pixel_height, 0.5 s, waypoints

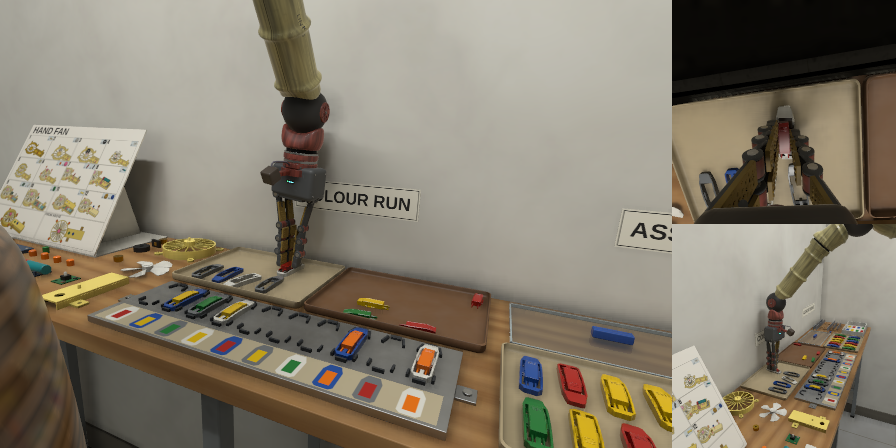R -78 232 716, -8 100 4, 86 8 -50, 13. Base. Camera 267, 1 22 98, 100 -4 0

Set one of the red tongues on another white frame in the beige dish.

R292257033500500500495 B500500500
